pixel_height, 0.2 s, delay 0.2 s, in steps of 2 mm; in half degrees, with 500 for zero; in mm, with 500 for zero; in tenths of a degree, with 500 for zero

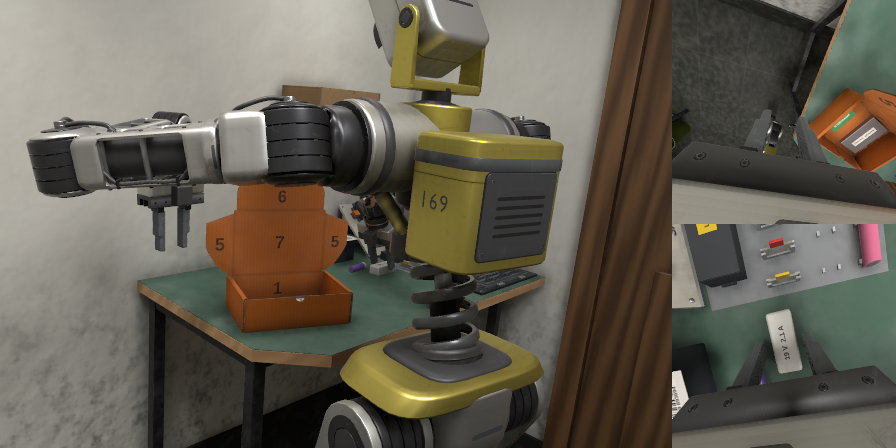R 164 424 1502, 23 94 26, 72 1 -69, 51. L -286 280 1011, 2 100 0, 67 -1 75, 36. Base. Camera 1257, 2 21 98, 100 -8 0

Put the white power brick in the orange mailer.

R382259419500500500478 B500500500
